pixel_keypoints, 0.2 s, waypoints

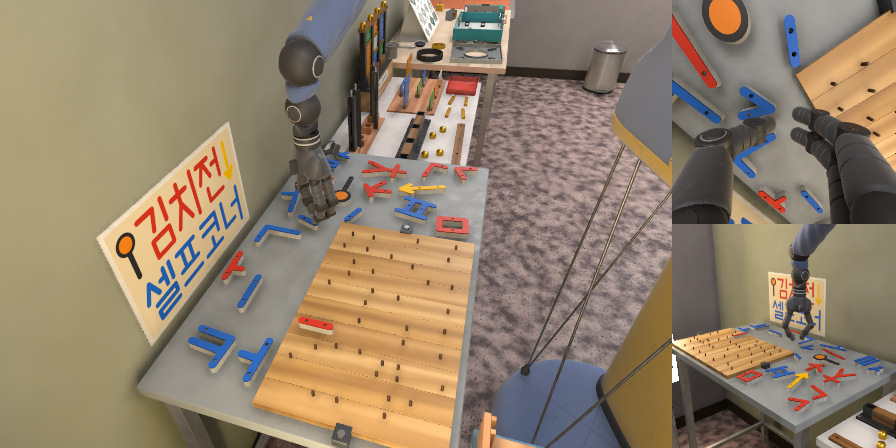R -49 -33 1095, 8 81 58, 57 44 -70, 20, tips 0 -22 176, 15 20 178, -15 20 178. Base. Camera 724, -5 -78 -62

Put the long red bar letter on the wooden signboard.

R475382579475439572487445580t500500500i500500500m500500500 B500500500
